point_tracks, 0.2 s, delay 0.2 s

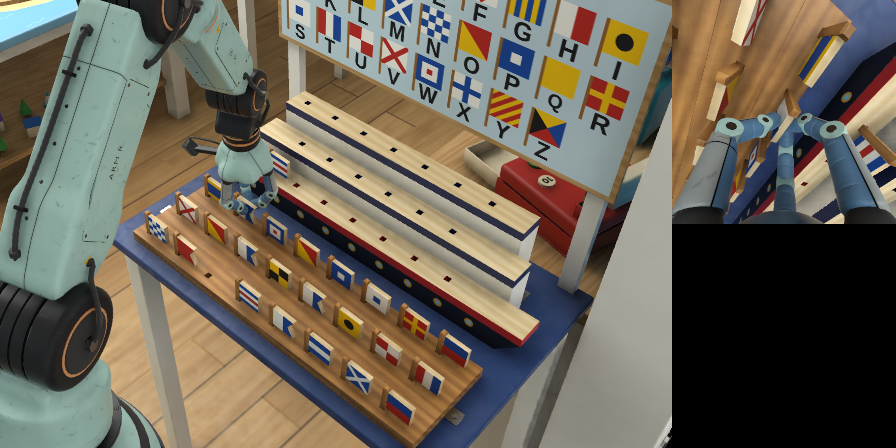R -151 -35 1356, -1 66 75, 67 -56 50, 3, tips 0 -12 145, 6 6 143, -6 6 143. Base. Camera 1733, 2 -72 -69
0: (242.3, 152.4, 1.265)
1: (242.6, 206.4, 1.350)
2: (252.4, 199.1, 1.362)
3: (0.000, -0.012, 0.145)
4: (0.006, 0.006, 0.143)
5: (-0.006, 0.006, 0.143)
base: (0.000, 0.000, 0.000)

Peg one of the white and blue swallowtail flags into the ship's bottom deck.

0: (241.7, 136.3, 1.243)
1: (241.7, 192.6, 1.328)
2: (252.6, 184.4, 1.340)
3: (0.000, 0.006, 0.135)
4: (-0.012, -0.007, 0.129)
5: (0.011, -0.007, 0.130)
